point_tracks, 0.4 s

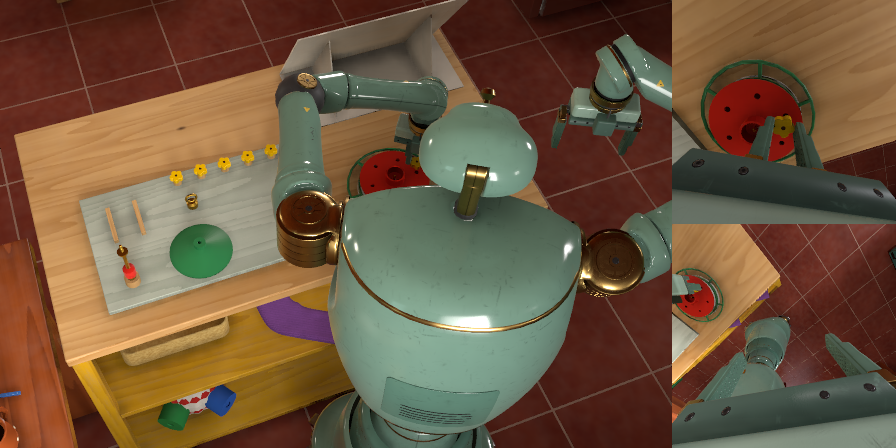R 459 -146 1562, -2 54 84, 99 11 -5, 110. L 182 -142 1918, -3 54 84, 96 24 -12, 28. Camera 2393, 2 -54 -84
0: (606.6, 98.9, 1.461)
1: (552.0, 138.9, 1.566)
2: (624.2, 146.6, 1.559)
10: (422.6, 124.9, 1.817)
11: (427.0, 161.7, 1.915)
12: (406.1, 156.7, 1.920)

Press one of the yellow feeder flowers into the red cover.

0: (606.2, 98.8, 1.461)
1: (551.6, 138.8, 1.566)
2: (623.9, 146.6, 1.559)
10: (423.1, 127.3, 1.822)
11: (421.8, 162.4, 1.922)
12: (413.0, 160.3, 1.925)
